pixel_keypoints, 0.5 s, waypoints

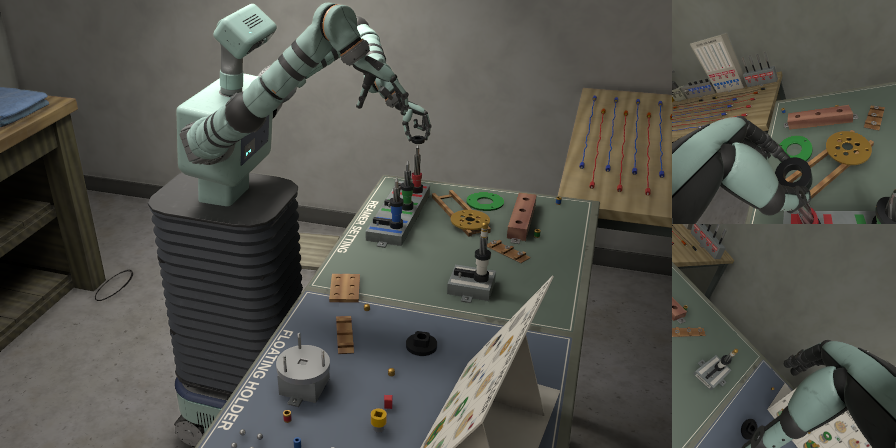R 98 -252 1643, 3 87 49, 94 14 -31, 81, tips 13 -10 103, 18 89 104, 3 90 105. L 234 -247 2179, 8 100 -1, -99 8 -8, 20, tips 13 -16 104, 12 -61 105, 5 -38 53. Base. Camera 1952, -3 -87 -49

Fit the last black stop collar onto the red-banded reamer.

R544242500t500500500i500500500m500500500 L576330511576393512584392511t500489498i502512497m500500500 B500500500
